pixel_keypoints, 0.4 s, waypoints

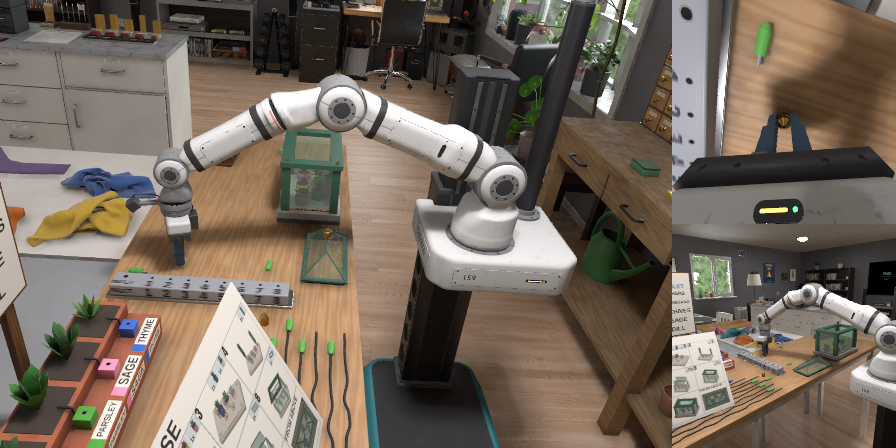R -361 75 1234, -9 86 50, -35 -50 79, 17. Base. Camera 733, 8 -86 -50

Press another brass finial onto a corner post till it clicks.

R351431491355507494354498489
